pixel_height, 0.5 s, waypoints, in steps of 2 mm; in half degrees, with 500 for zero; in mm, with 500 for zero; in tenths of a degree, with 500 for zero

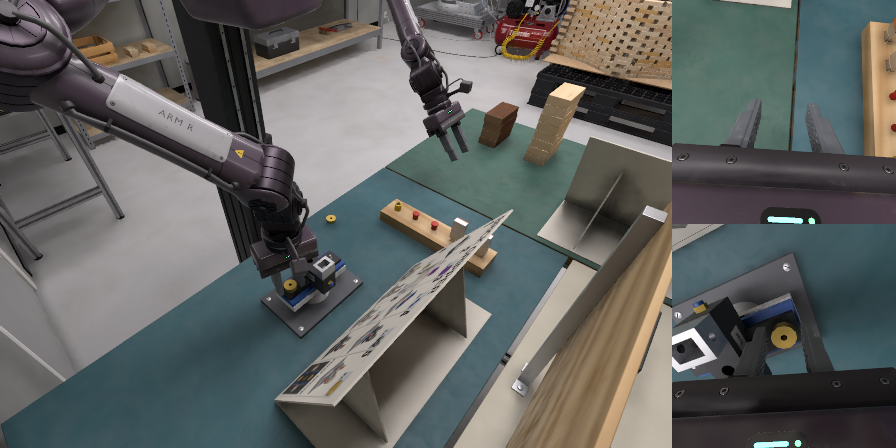R -99 570 438, -1 100 0, -87 -1 -48, 34. L 318 519 828, 46 77 -45, -69 0 -72, 46. Base. Camera 1455, -1 68 73, 100 2 0

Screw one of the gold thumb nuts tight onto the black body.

R289282443501382500500 L458151468 B500500500
